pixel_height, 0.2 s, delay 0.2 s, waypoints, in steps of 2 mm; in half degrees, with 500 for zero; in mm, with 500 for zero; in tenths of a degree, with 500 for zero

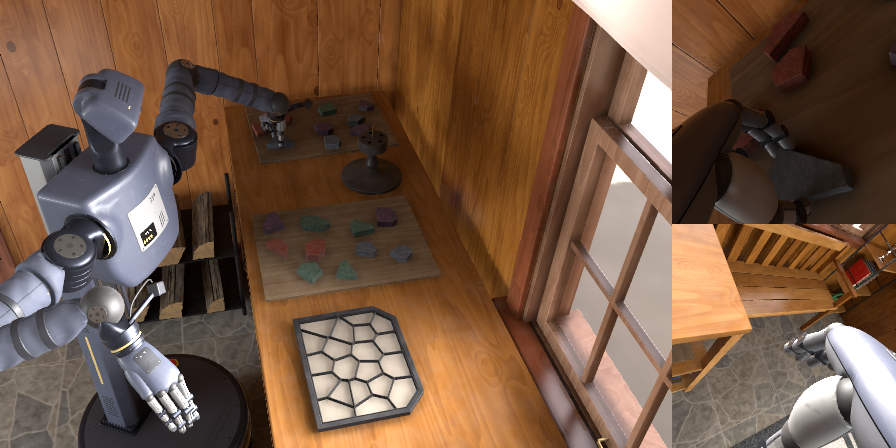R -306 1057 755, 0 100 0, 81 0 -59, 96, tips 15 -12 123, 21 106 124, 4 106 125, -13 107 122, -28 104 102. L -199 1292 1986, 0 100 0, 29 0 -96, 47, tips 15 -14 124, 24 -75 125, 6 -77 125, -10 -40 63, -21 -39 56. Base. Camera 2143, 0 64 76, 100 0 0

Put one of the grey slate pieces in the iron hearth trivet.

R169400543500500500500 L277135431500501499485t501487498i499507499m500508498r500499495l500500496
